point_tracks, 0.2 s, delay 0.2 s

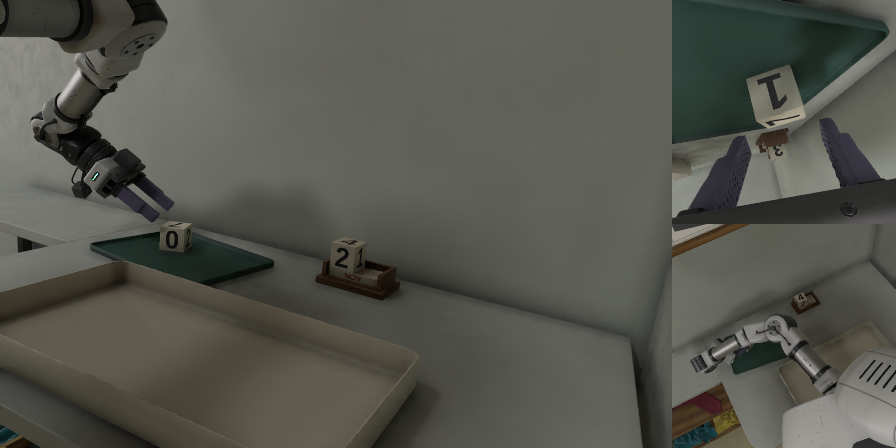R -323 -28 951, 74 65 15, 7 -31 95, 61. Base. Camera 299, 10 -97 -23
0: (104.4, 163.6, 0.932)
1: (148.7, 214.0, 0.912)
2: (166.3, 201.5, 0.989)
base: (0.000, 0.000, 0.000)

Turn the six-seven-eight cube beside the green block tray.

0: (101.7, 166.6, 0.939)
1: (147.0, 213.9, 0.915)
2: (163.2, 204.8, 0.994)
